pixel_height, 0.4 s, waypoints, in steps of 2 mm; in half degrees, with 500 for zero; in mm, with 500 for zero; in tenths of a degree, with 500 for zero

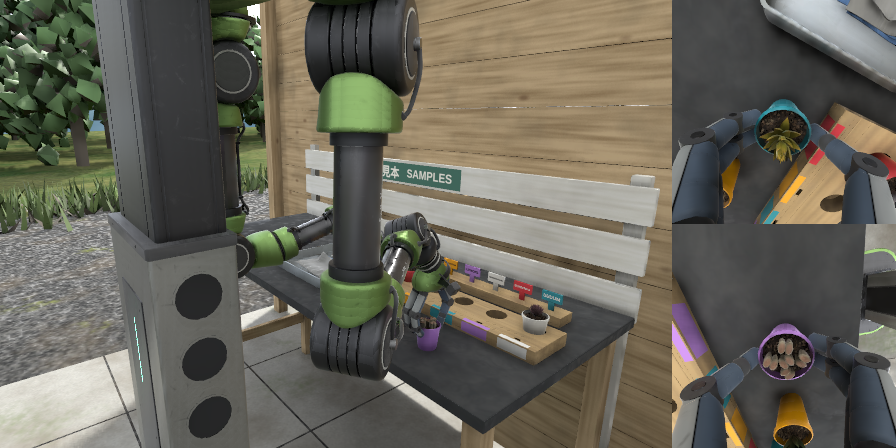R 204 465 890, 0 100 0, -86 0 -52, 49, tips 0 -32 145, 12 34 147, -12 34 147. L 93 465 1138, 0 100 0, 55 0 84, 49, tips 0 33 145, 12 -32 146, -12 -33 146. Base. Camera 1320, 0 25 97, 100 1 0

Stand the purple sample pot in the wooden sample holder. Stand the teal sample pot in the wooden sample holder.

R434302453500500500485t500507498i500495499m500494499 L371269446501500499485t500493499i500505499m500506499 B500500500
